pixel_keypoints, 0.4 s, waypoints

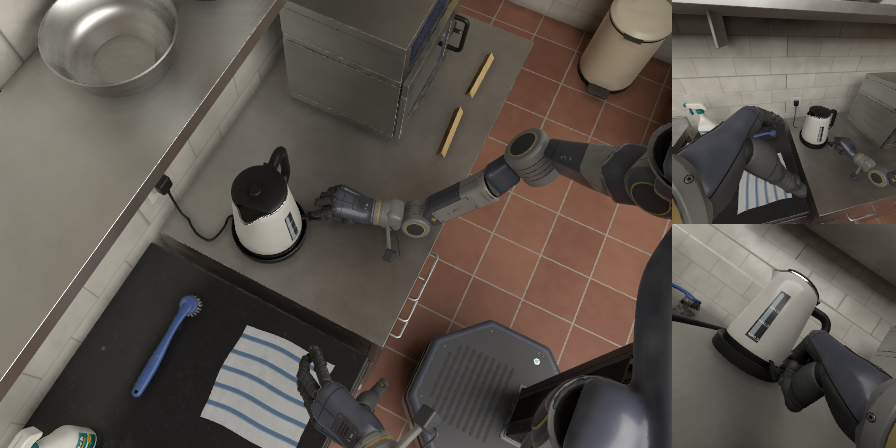R -45 -24 1408, -76 10 64, -62 -41 -67, 0, tips 21 44 80, 17 49 125, 6 43 74, -10 40 67, -22 39 60. L 18 223 904, 10 -32 94, 92 40 3, 96, tips 15 12 123, 21 -106 124, 4 -106 125, -13 -107 122, -28 -104 102. Camera 1331, 0 -38 -92

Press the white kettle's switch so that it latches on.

R530464466491476467486471467t500500500i500498500m500500500r500500500l500500500 L502789501
